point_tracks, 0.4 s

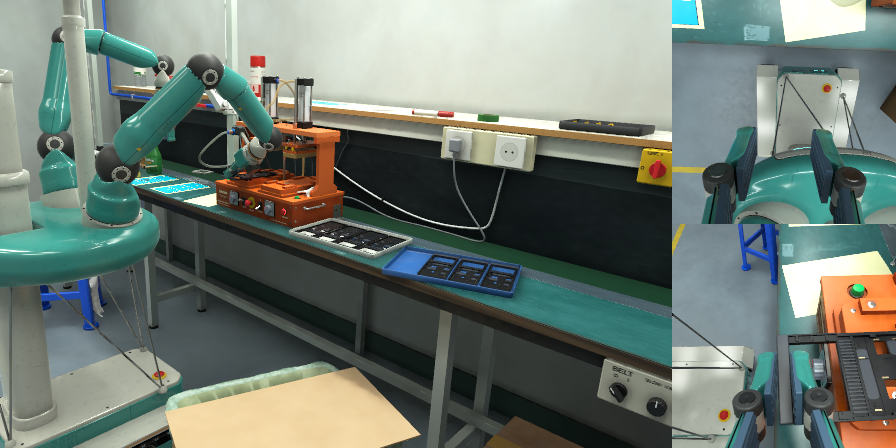R -341 -164 1734, -64 38 67, 66 -18 73, 9. L -582 -303 1845, -3 96 28, 74 21 -64, 40. Camera 1218, 4 -96 -28
0: (249.4, 155.2, 1.654)
1: (226.0, 173.0, 1.723)
2: (233.2, 172.0, 1.744)
10: (164.1, 99.4, 1.812)
11: (170.6, 136.0, 1.826)
12: (161.4, 134.2, 1.864)

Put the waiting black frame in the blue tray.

0: (249.2, 156.3, 1.654)
1: (224.0, 174.4, 1.718)
2: (235.1, 172.7, 1.751)
10: (164.1, 99.4, 1.811)
11: (170.6, 136.0, 1.826)
12: (161.4, 134.2, 1.864)
